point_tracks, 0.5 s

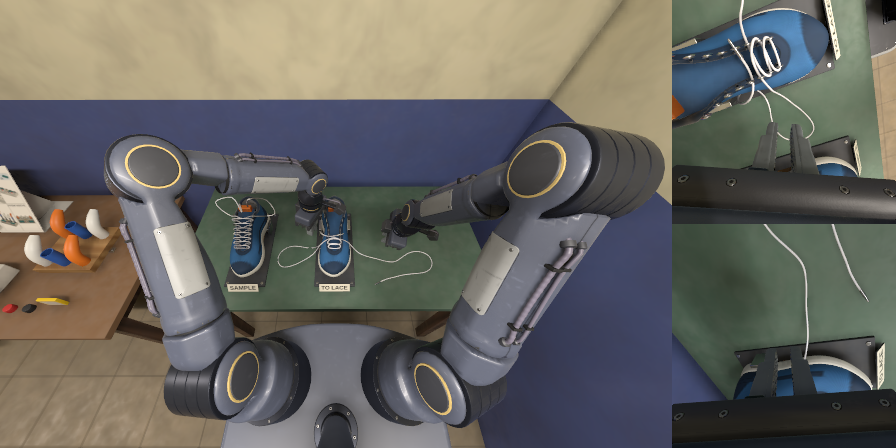R 168 44 756, -17 30 94, -23 91 -33, 14. L -79 18 735, -7 60 80, -42 71 -57, 13. Base. Head 0 54. Camera 803, 0 -59 -81
0: (400.4, 225.9, 0.643)
1: (385.5, 231.5, 0.762)
2: (383.9, 240.8, 0.751)
10: (310.2, 204.1, 0.639)
11: (308.4, 232.1, 0.726)
12: (313.3, 224.8, 0.745)
base: (0.000, 0.000, 0.000)
head: (0.000, 0.942)

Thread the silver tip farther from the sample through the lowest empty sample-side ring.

0: (373.7, 224.9, 0.657)
1: (359.9, 225.7, 0.775)
2: (360.0, 235.4, 0.769)
10: (286.8, 203.6, 0.622)
11: (288.3, 229.9, 0.716)
12: (298.2, 226.4, 0.723)
